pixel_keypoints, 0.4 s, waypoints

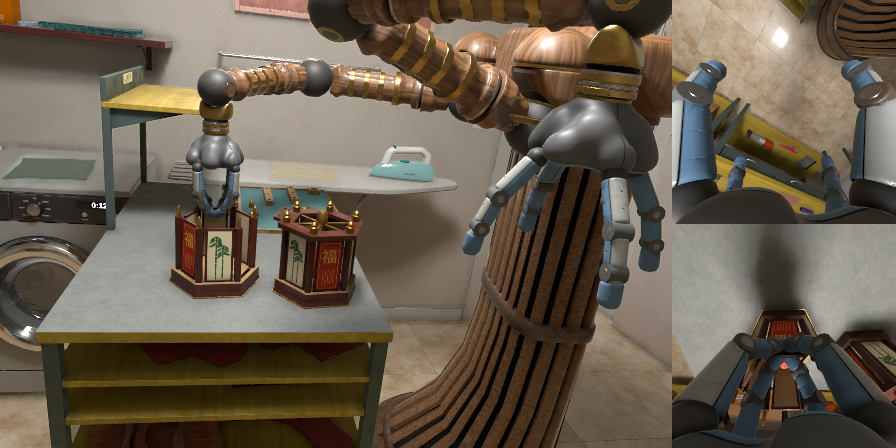R -287 -33 1204, -8 95 29, 87 21 -45, 6, tips 0 -12 177, 12 -1 176, -2 13 177, -13 1 177. L 274 32 614, -11 94 33, -2 -33 94, 195, tips 0 110 179, 110 0 179, 0 -110 179, -110 0 179. Base. Camera 544, 10 -94 -33

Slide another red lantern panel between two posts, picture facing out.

R380403500374476501384480499t500496500i504500499m500503500r496500500 L750393500 B500500500
